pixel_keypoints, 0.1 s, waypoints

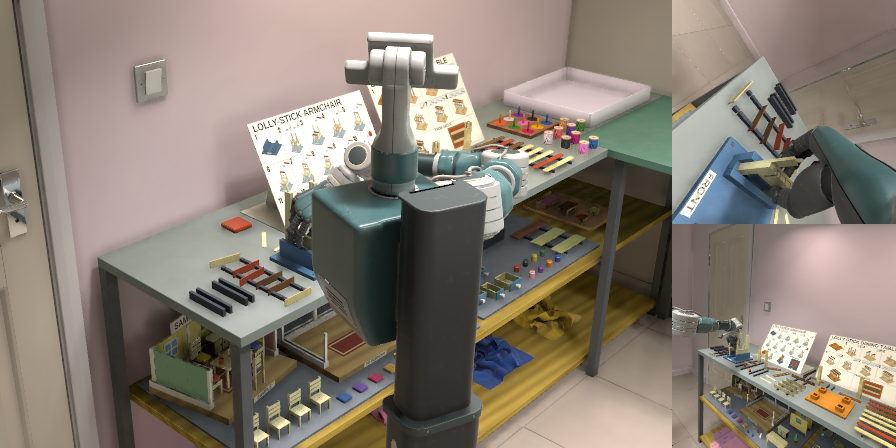R -72 32 2163, -33 70 63, -73 23 -64, 15, tips 14 31 125, 23 62 126, 6 61 126, -10 41 62, -22 40 55. Base. Camera 1037, 1 -90 -43

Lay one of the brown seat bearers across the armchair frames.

R484462500472518499462523501t500500500i500499500m500500500r500500503l501499505 B500500500
